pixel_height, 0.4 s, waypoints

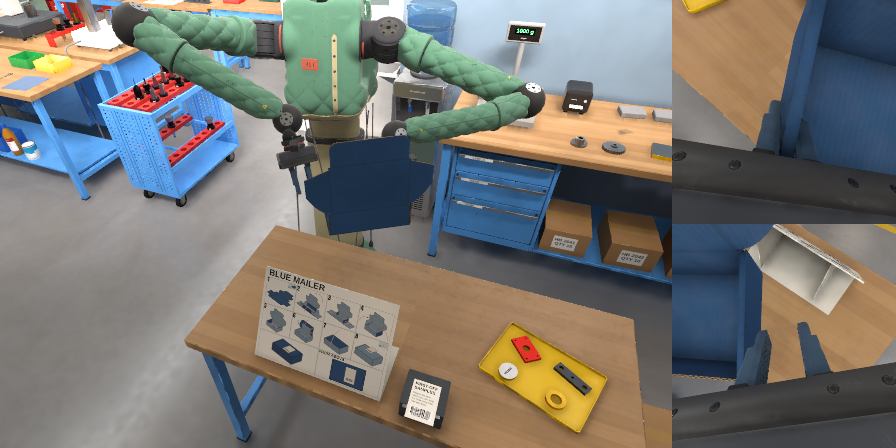R -123 766 1058, 19 87 -45, -92 0 -39, 30. L 174 849 1086, 8 86 -50, -99 0 -15, 9. Base. Camera 1212, -3 65 76, 100 4 0

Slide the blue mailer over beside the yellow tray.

R304188446500500499500 L401201363500500500491 B528576468
